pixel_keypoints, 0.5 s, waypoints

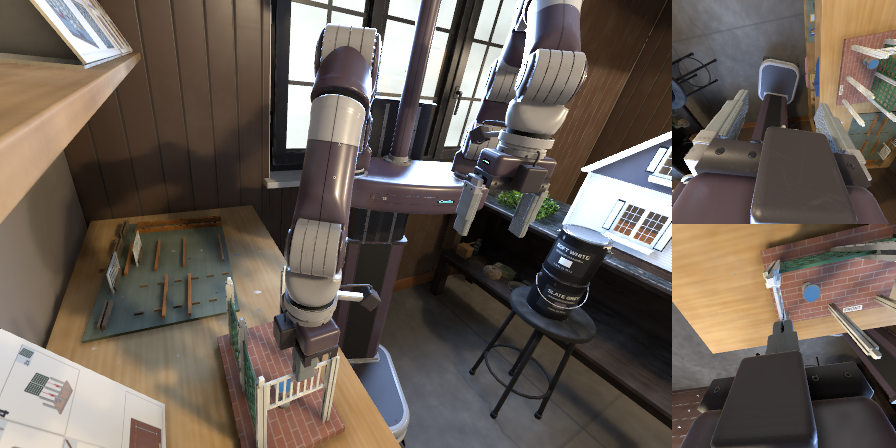R -50 224 465, -12 88 47, -46 -47 75, 2. L 257 4 500, -11 88 46, -98 -3 -17, 94. Base. Camera 1448, 11 -88 -46

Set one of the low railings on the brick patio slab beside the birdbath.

R469695598466774590462760580 L680397501 B500500500
